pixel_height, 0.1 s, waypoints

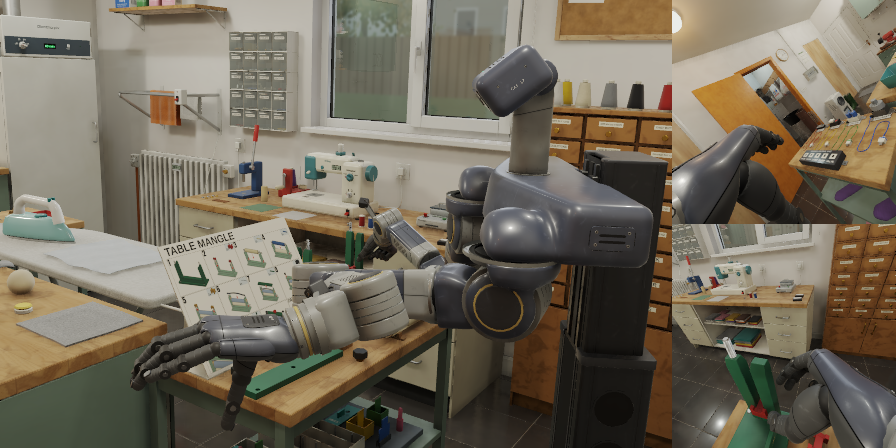R 101 535 1934, -52 75 40, 59 -2 81, 36, tips 15 22 124, 24 72 125, 7 72 125, -10 40 66, -21 39 59. L -160 362 697, -57 81 -15, 78 59 20, 96, tips 15 12 123, 21 -106 124, 4 -106 125, -13 -107 122, -28 -104 102. Base. Camera 644, 1 22 98, 100 -3 0

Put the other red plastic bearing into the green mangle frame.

R368251123500500500499t500500500i500500500m500500500r500500501l500500500 L185395283 B500500500
